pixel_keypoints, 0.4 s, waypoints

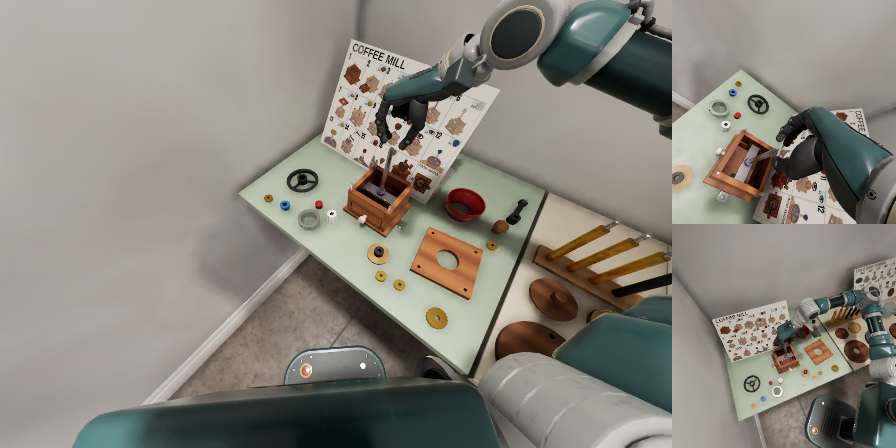R 116 -168 442, -1 52 85, -77 -55 33, 22, tips 15 28 125, 23 65 126, 7 65 126, -10 40 65, -22 40 59. Base. Camera 514, 0 -54 -84

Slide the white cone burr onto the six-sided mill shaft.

R538293530543395518513387502t500492500i500509500m500509500r500500500l500500500 B500500500
